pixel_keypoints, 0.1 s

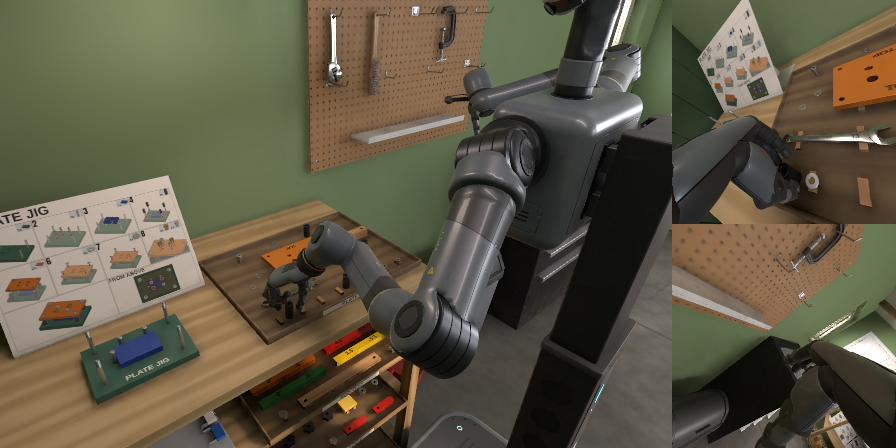R 480 -341 1405, 29 72 64, 28 -70 66, 96, tips 17 -13 122, 29 106 123, 6 107 125, -18 107 121. L -110 186 978, -1 87 49, 98 12 -19, 31, tips 17 -23 124, 26 -71 125, 6 -71 124, -13 -40 67. Base. Camera 687, 1 -87 -49

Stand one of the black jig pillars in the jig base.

R637300500t500500500i500500500m500500500r500500500 L450553500461619501444615499t500495500i499506500m500505500r500500500
